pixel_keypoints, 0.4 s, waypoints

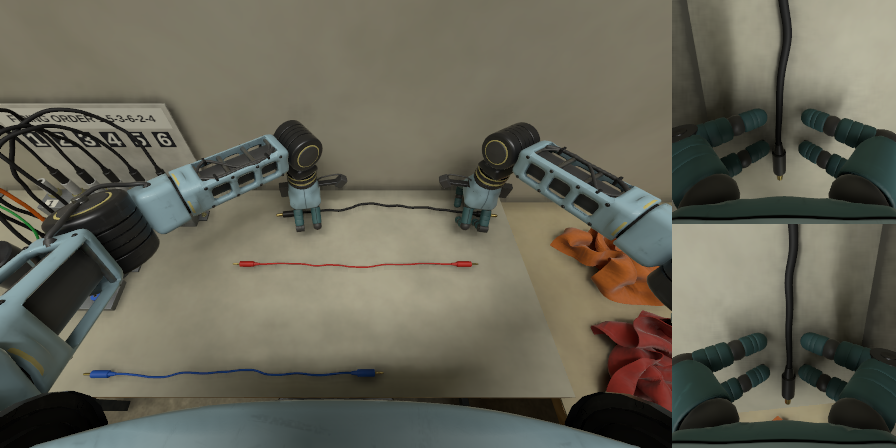R 305 -17 696, 0 54 84, 16 -83 54, 28, tips 19 -22 109, 19 22 109, -19 22 109, -19 -22 109. L -68 -18 697, 0 54 84, 16 83 -53, 29, tips 19 23 110, 19 -22 109, -19 -22 109, -19 23 109. Base. Head 0 57. Camera 571, 0 -54 -84

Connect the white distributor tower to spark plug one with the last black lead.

R646441506625499509624479503t500502500i500498500m500498500r500502500 L466440506472500508470478502t500498499i500502500m500502500r500498500 E499500
